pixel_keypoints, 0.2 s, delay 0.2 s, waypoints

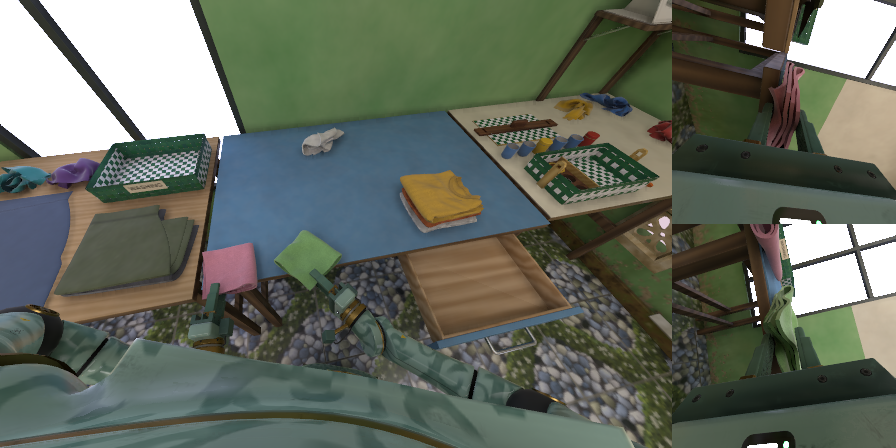R -55 144 609, -72 -56 41, 0 -59 -81, 31. L -307 175 586, -15 -78 60, 0 -61 -79, 32. Base. Head 9 54. Camera 1370, 0 -58 -81

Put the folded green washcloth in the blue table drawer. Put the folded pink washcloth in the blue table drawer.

R511625495479582490478573503 L374674499379594506385603493 B500500500 E501500
